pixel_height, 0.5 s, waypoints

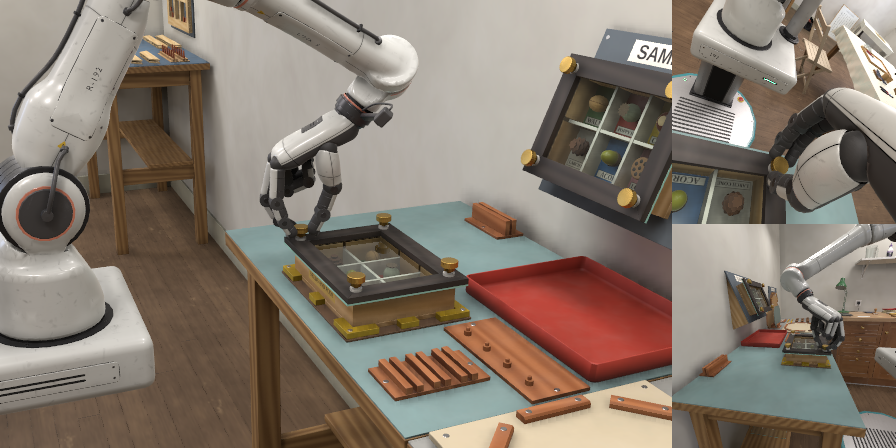R -50 462 1307, -1 100 1, -100 -1 -4, 16, tips 22 49 175, 34 86 178, 9 86 177, -15 60 80, -31 59 72. Base. Camera 555, 0 33 94, 100 -1 0

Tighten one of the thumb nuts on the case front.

R302223094500477499505t500497500i500502500m500504500r500500500l501500500 B500500500
